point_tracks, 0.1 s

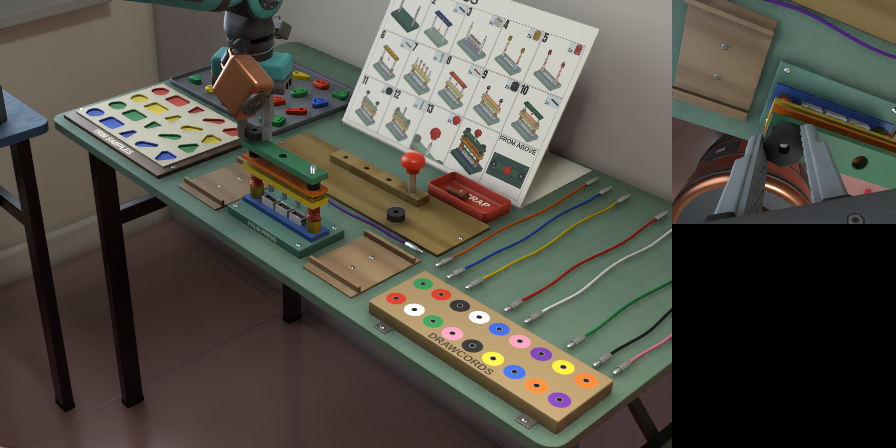R -123 -143 1527, 0 85 52, 97 14 -21, 28. Base. Camera 811, 1 -85 -52
0: (250.5, 54.5, 1.464)
1: (238.8, 127.1, 1.532)
2: (268.7, 130.8, 1.522)
base: (0.000, 0.000, 0.000)

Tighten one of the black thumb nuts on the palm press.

0: (250.8, 54.0, 1.464)
1: (235.2, 125.2, 1.536)
2: (272.9, 131.8, 1.517)
